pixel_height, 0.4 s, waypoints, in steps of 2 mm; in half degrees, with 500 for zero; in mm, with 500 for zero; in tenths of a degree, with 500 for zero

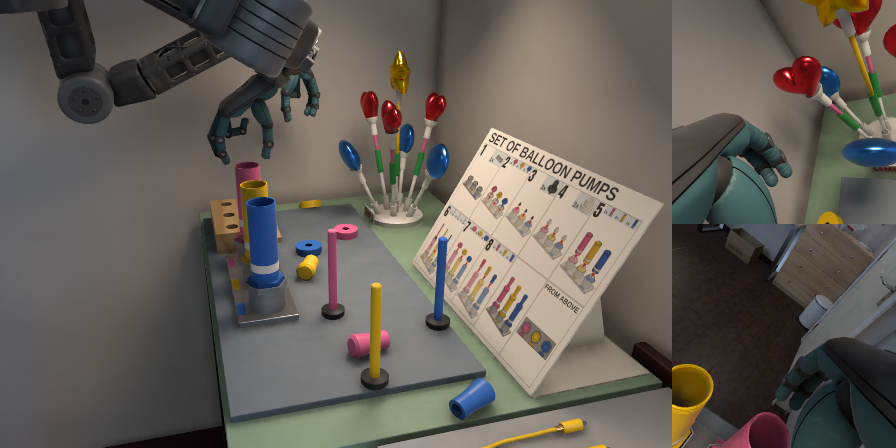R -166 288 1023, 1 100 1, -96 1 -29, 57, tips 15 11 125, 24 83 126, 7 83 126, -10 40 66. L -84 270 1288, 0 100 -1, -63 -1 -78, 56, tips 15 -11 125, 23 -82 126, 6 -83 125, -10 -40 66. Base. Camera 1285, 0 38 92, 100 1 0

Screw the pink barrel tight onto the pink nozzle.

R246170483500500500501t500500500i500500500m500500500r500500500 L298112507500500500501t500500500i500500500m500500500r500500500
